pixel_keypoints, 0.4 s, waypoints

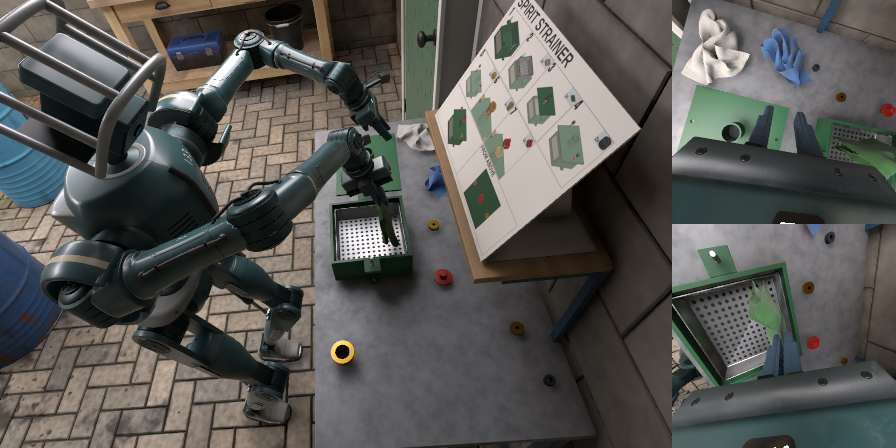R 115 -59 1001, 47 54 70, 88 -32 -34, 3. L 140 -258 1120, 62 49 62, 3 77 -64, 30. Base. Camera 928, -13 -62 -77

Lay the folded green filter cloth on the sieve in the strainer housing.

R526431523543476520548473522 L524318500
